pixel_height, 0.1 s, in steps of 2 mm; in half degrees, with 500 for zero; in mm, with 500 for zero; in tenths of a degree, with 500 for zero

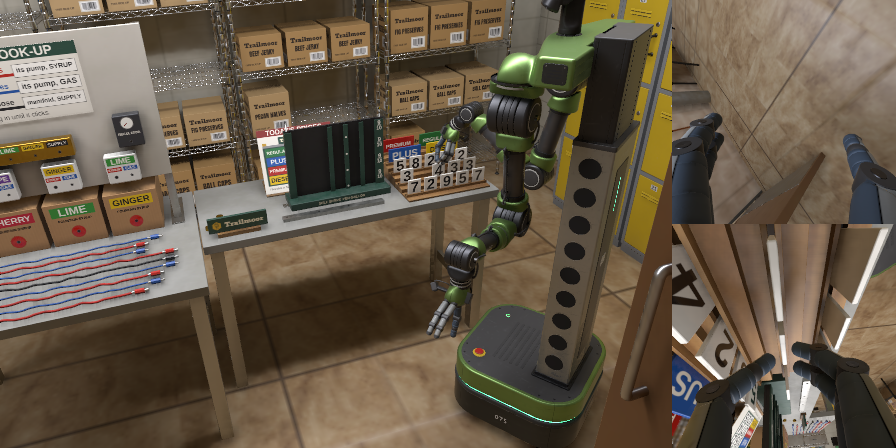R 376 910 2105, -40 90 -17, 31 -4 -95, 18, tips 0 -18 146, 12 17 147, -12 17 147. L 252 1067 1221, -38 81 -45, 52 59 62, 126, tips 0 75 145, 12 -74 147, -12 -74 147. Base. Camera 1760, -3 49 87, 100 6 0

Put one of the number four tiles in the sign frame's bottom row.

R438160422500500500501t500500500i500500500m500500500 L443331347 B500500500
